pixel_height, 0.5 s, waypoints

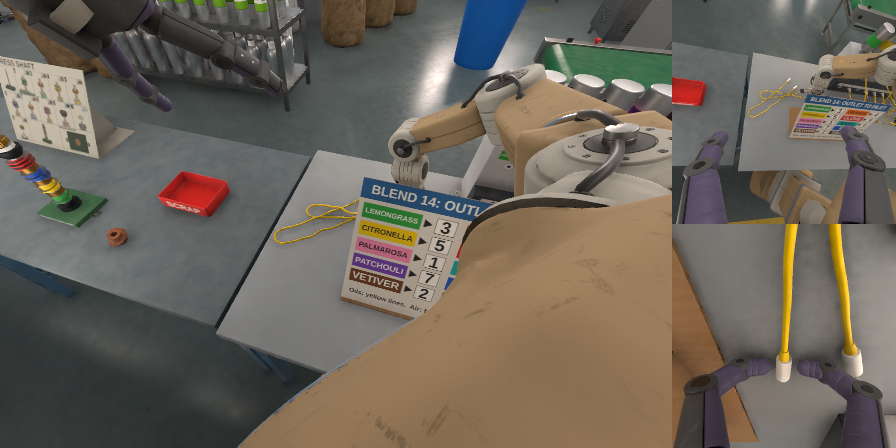R 230 648 464, 25 96 -9, 34 0 94, 26, tips 0 -22 130, 0 21 130. L -132 145 287, 33 81 48, 94 -25 -22, 126, tips 0 75 146, 0 -74 147. Base. Head -45 52. Camera 647, 0 79 61, 100 0 0

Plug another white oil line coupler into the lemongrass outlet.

R414233000500500500491t500505500i500495500 L210092501500500500500 B500500500
